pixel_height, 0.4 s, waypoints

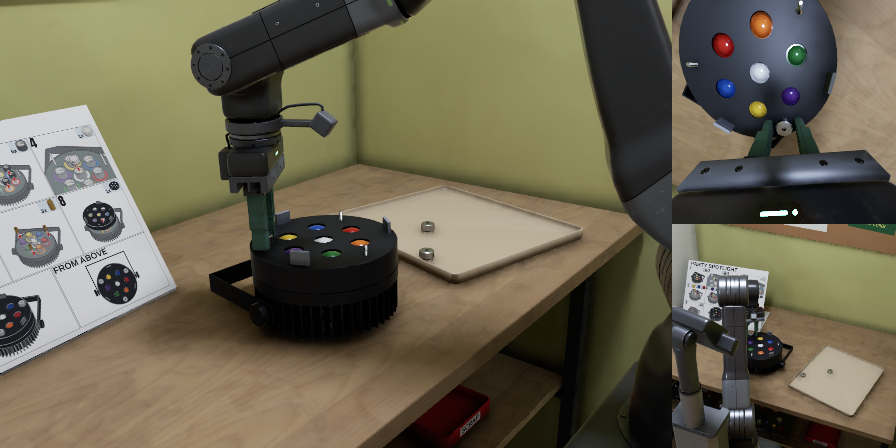R -104 295 783, 0 100 0, -10 0 -100, 31. Base. Camera 414, -1 34 94, 100 4 0

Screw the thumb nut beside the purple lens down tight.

R262234118500461500500 B500500500
